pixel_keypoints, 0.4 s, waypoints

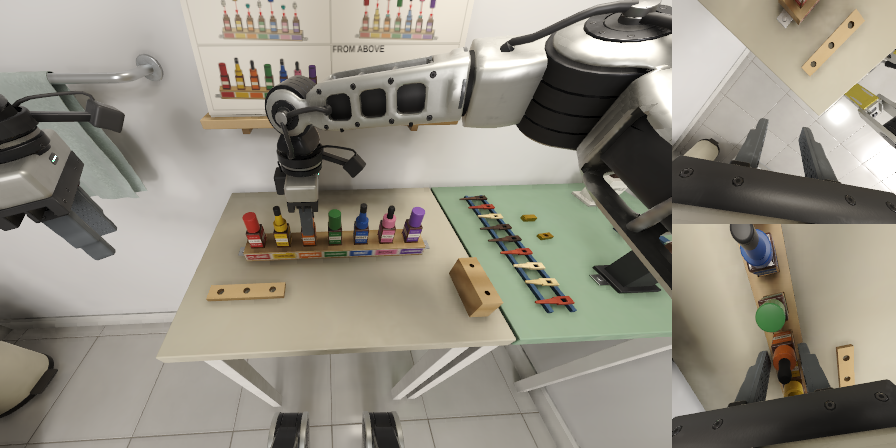R -54 -5 439, -1 71 71, 6 71 -71, 35. L -311 17 297, 0 71 71, 54 59 -60, 39. Base. Head 0 45. Camera 393, 0 -71 -71

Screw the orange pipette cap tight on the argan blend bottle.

R466414500469487480474503521 L172392498263542494268497503 B500500500
